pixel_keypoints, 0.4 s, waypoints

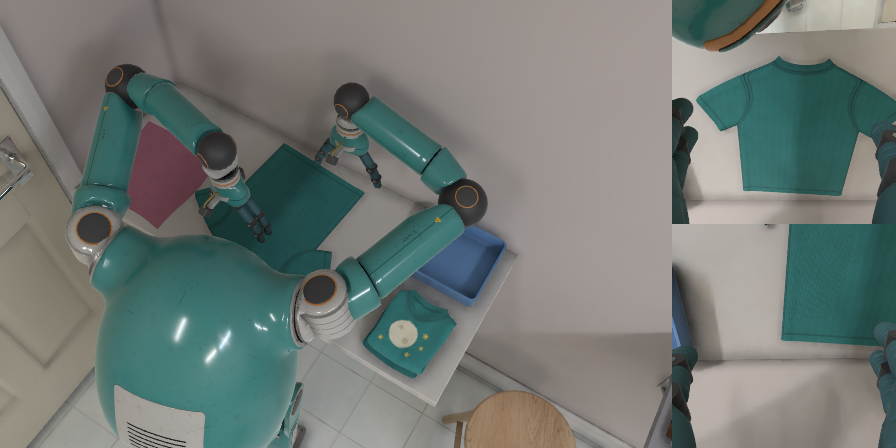R 29 -125 1565, -1 51 86, -87 -43 25, 126, tips 0 -75 146, 12 74 147, -12 74 147. L -210 -17 1475, 4 51 86, -79 -51 34, 126, tips 0 75 145, 12 -74 147, -12 -74 147. Base. Camera 2280, 1 -51 -86

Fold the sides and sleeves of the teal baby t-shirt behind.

R513368499 L390444504373465502423517504 B500500500
